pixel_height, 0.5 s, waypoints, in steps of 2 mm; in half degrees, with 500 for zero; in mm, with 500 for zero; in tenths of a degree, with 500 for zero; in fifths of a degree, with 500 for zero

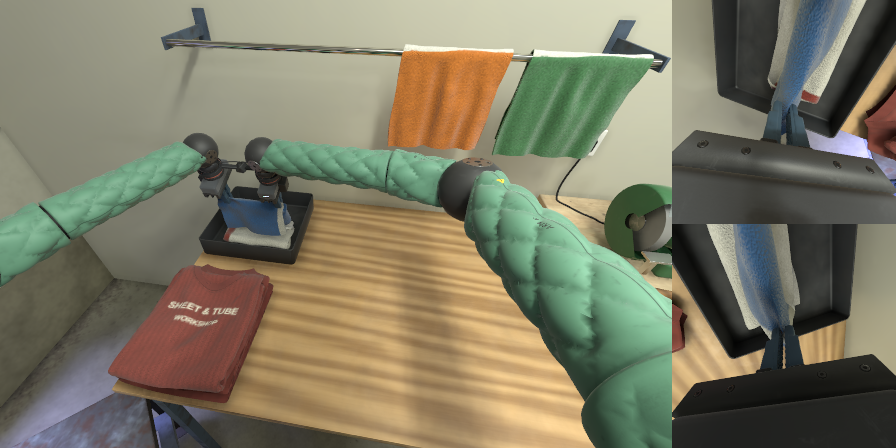R -178 589 760, 4 96 29, 14 -29 95, 6. L -343 589 785, 4 96 29, -14 29 -95, 8. Base. Head 0 41. Camera 1531, 0 67 75, 100 0 0

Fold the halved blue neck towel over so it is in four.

R270197496500500500502 L217194491499500500496 B500500500 E501500
